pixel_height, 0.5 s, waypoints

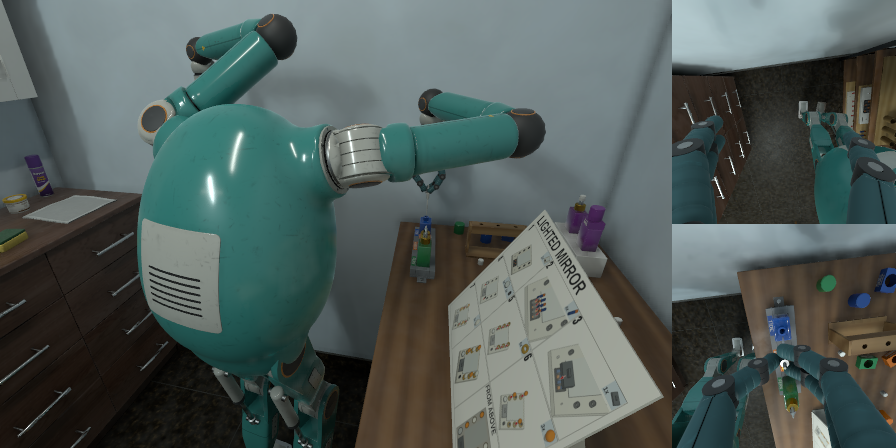R 260 377 987, 4 100 -4, 95 -5 -31, 0, tips 0 -13 145, 12 0 145, -12 7 146. L -375 239 1102, 0 100 0, 91 0 -42, 126, tips 0 75 145, 12 -74 147, -12 -74 147. Base. Camera 559, -1 45 90, 100 3 0

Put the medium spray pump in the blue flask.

R427188172500500500501t500501500i500499500m500497499 L214135319500500501500 B500500500
